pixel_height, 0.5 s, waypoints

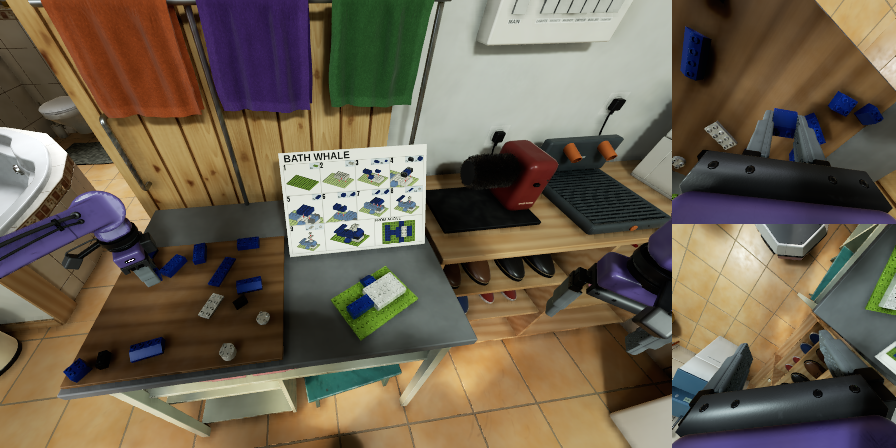R 397 401 190, 0 100 0, -82 0 57, 94. L -456 552 385, -1 100 0, -56 0 83, 30. Base. Camera 639, 0 70 71, 100 0 0

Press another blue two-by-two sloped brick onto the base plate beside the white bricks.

R591322237 L235280088501428499490 B500500500
